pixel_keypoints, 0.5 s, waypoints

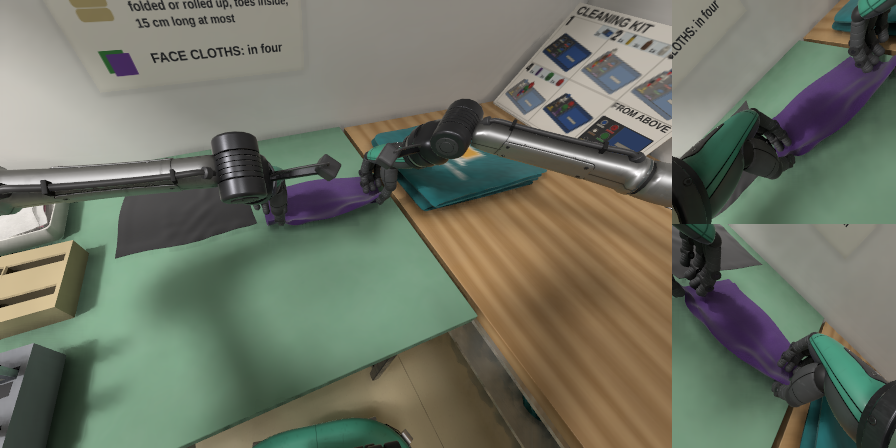R 81 -65 561, -8 66 75, -53 -66 53, 24, tips 15 27 124, 21 67 125, 4 66 125, -13 67 122, -27 69 109. L -106 -20 514, 1 63 78, 15 77 -62, 12, tips 15 -33 124, 21 -61 125, 4 -60 125, -12 -61 122, -27 -63 109. Base. Head -10 38. Camera 1216, 4 -64 -77

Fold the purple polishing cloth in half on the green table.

R553351450548448450530422466t500492500i500507500m500508500r500508500l500508500 L427382445442484437441449472t500513500i500487500m500486500r500486500l500486500 B500500500 E499500
